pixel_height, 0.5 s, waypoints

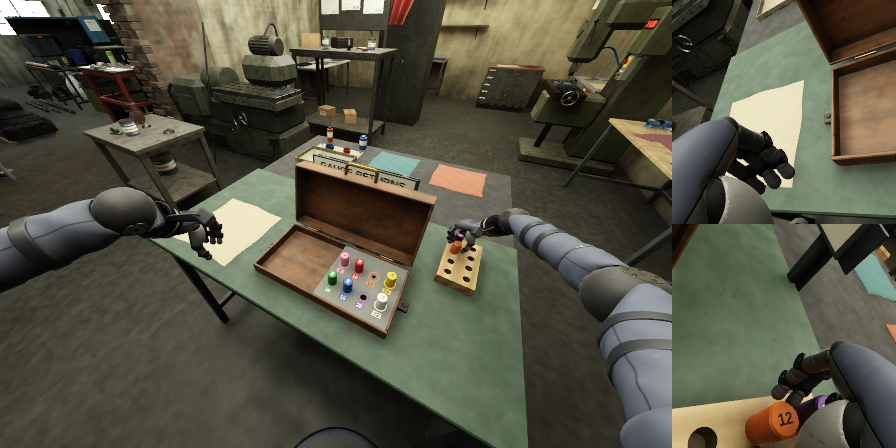R 443 603 556, 0 100 0, -34 0 94, 39, tips 15 20 124, 24 73 125, 6 74 125, -10 40 66, -22 39 60. L -301 407 368, 0 100 0, -1 0 -100, 34, tips 15 -22 124, 21 -72 125, 4 -71 125, -13 -73 122, -28 -74 109. Base. Head 0 42. Camera 681, 0 67 74, 100 0 0

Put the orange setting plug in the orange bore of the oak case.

R457244078500500500485t500508500i500492500m500491500r500500499l500500500 L211246274t500500500m500500500r500500500l500500500 B500500500 E501500
